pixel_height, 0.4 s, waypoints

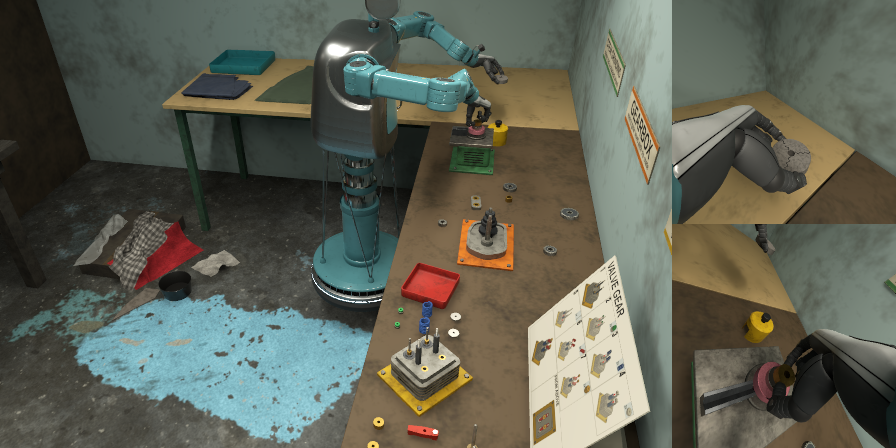R 474 934 1909, 0 100 0, 90 0 43, 13, tips 16 27 106, 18 66 108, 6 45 63. L 627 888 2243, 59 71 -38, -54 1 -84, 35, tips 15 -12 124, 15 -79 125, 7 -45 63. Base. Camera 1086, -3 58 82, 100 5 0

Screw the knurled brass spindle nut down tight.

R477125151500602499487t502507498i501491497m500500500 L499077198500500500485t501481497i503519497m500500500 B500500500
